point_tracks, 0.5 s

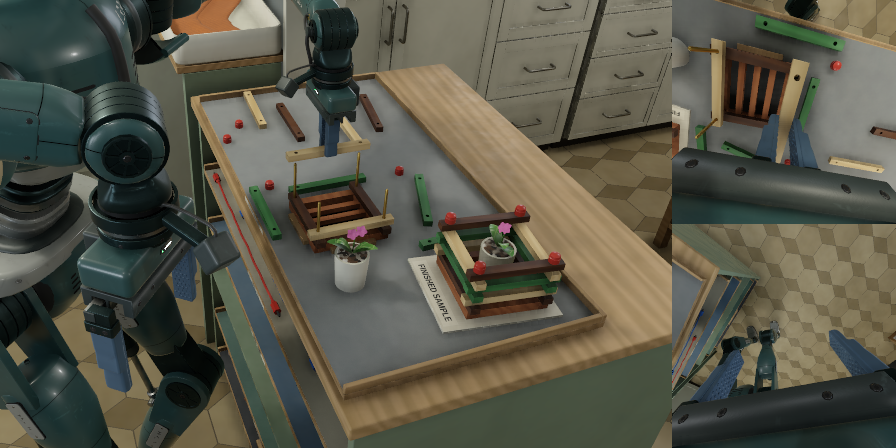R -168 97 665, -5 79 61, -31 57 -76, 110. L -13 -133 1231, -5 79 61, -36 -58 73, 15. Base. Camera 781, 5 -79 -61
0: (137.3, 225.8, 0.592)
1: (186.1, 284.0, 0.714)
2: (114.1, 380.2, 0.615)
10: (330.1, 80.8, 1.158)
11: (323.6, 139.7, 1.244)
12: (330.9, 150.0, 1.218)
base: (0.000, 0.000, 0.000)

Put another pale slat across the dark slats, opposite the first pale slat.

0: (137.3, 225.8, 0.592)
1: (186.0, 284.0, 0.714)
2: (114.1, 380.2, 0.615)
10: (329.6, 86.1, 1.164)
11: (324.7, 146.5, 1.245)
12: (328.9, 152.4, 1.230)
